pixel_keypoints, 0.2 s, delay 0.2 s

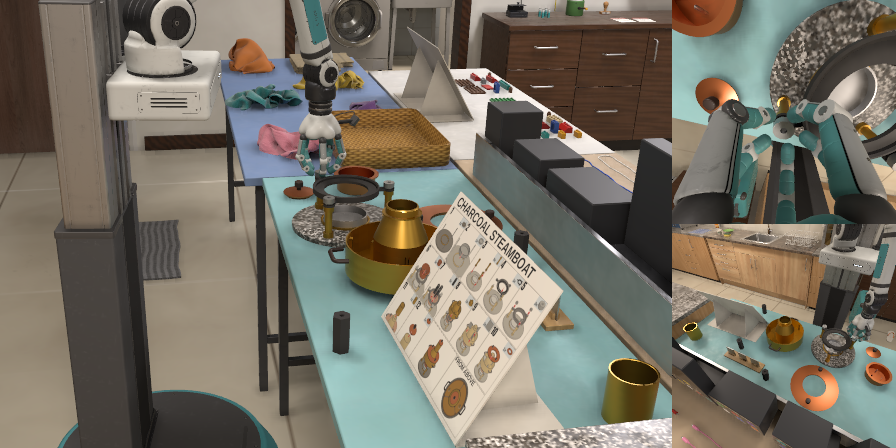R -42 -142 2174, -2 92 40, -46 34 -82, 38, tips 0 -29 146, 24 -14 145, 18 20 145, -11 23 145, -26 -4 146. Base. Camera 847, 2 -92 -39

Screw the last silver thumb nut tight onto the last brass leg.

R484334490486399490480407491t500503501i501505502m498500501r496498501l502496501 B500500500
